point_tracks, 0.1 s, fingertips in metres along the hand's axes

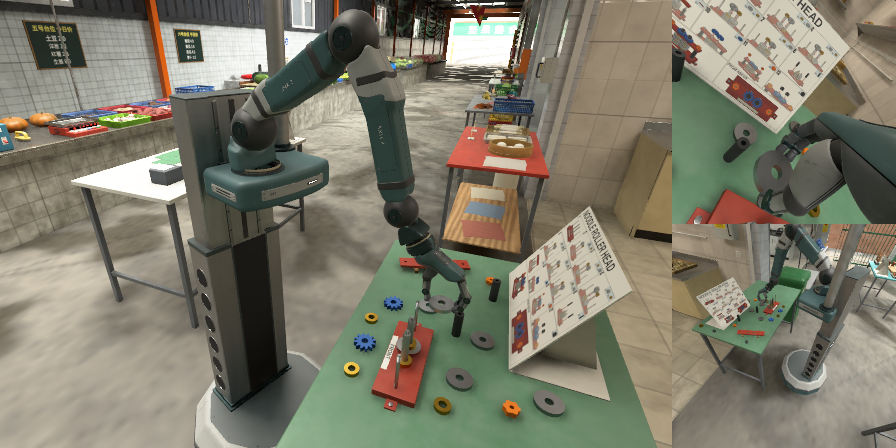R 245 177 847, 0 90 44, 86 23 -46, 49, tips 16 14 125, 24 78 125, 7 78 125. Base. Camera 652, 1 -90 -44
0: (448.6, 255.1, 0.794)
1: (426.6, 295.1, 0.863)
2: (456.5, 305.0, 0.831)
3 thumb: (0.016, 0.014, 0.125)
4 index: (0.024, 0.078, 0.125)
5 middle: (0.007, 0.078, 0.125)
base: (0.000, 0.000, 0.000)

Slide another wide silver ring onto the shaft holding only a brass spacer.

0: (436.2, 258.2, 0.755)
1: (417.7, 300.4, 0.822)
2: (441.0, 309.9, 0.793)
3 thumb: (0.016, 0.026, 0.123)
4 index: (0.023, 0.071, 0.124)
5 middle: (0.007, 0.072, 0.123)
